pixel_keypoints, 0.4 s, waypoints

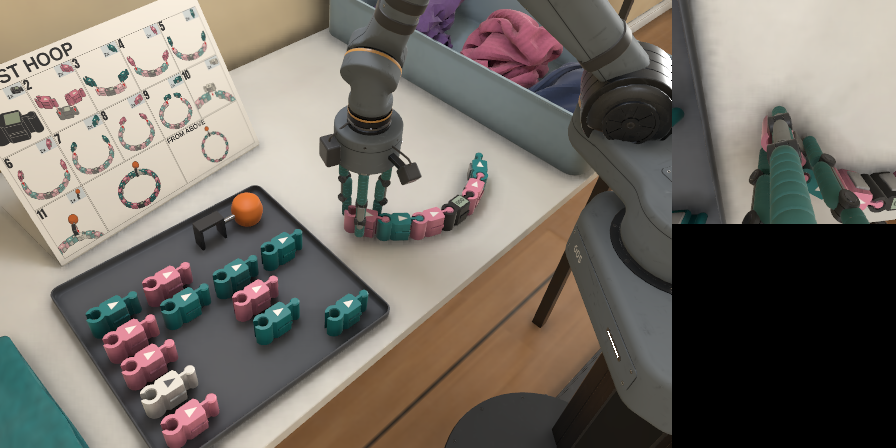R 42 -13 1028, -3 68 74, 11 -73 67, 42. Base. Camera 766, 3 -68 -73

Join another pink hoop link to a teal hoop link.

R528406500522512495525462505 B500500500
